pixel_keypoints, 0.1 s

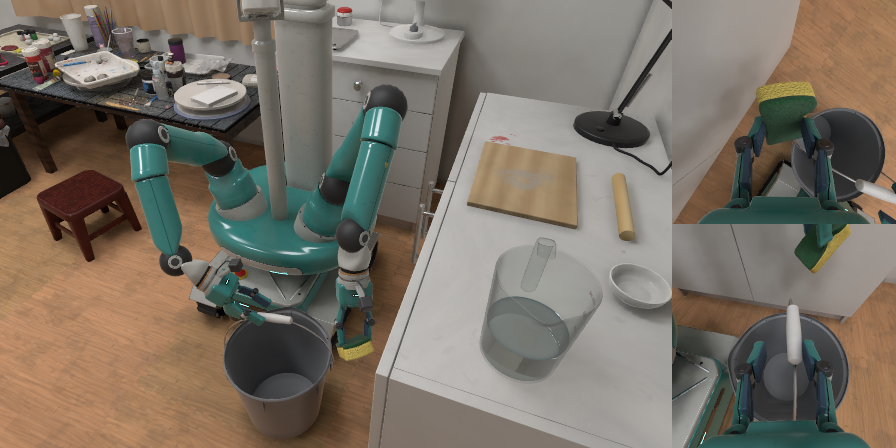R -181 210 1103, 80 54 25, -15 59 -80, 46. L 41 247 1002, 3 96 27, -98 7 -16, 46. Camera 1254, 0 -78 -63

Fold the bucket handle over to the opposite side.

R386581520431605524426629519 L517590500504668501531663499
